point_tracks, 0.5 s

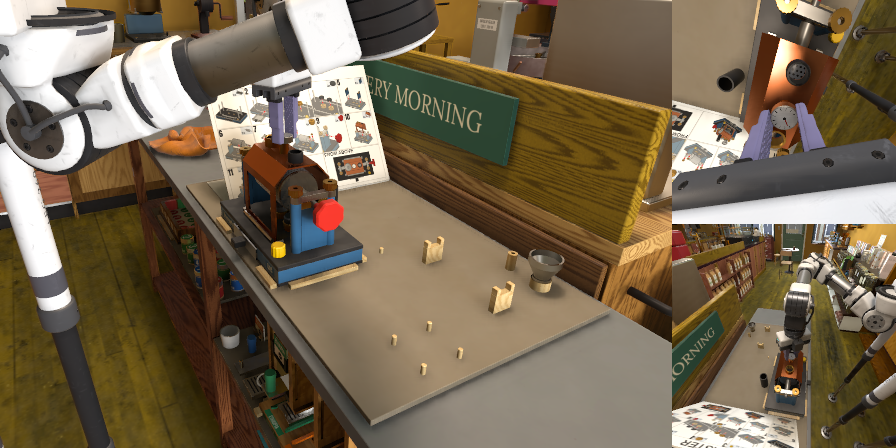R -92 -160 891, -2 89 46, -49 39 -78, 30. Base. Camera 494, 2 -89 -46
0: (281.2, 62.7, 0.836)
1: (291.2, 129.3, 0.911)
2: (275.2, 136.3, 0.872)
base: (0.000, 0.000, 0.000)

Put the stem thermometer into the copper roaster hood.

0: (281.1, 63.3, 0.837)
1: (293.3, 128.8, 0.916)
2: (272.7, 137.9, 0.867)
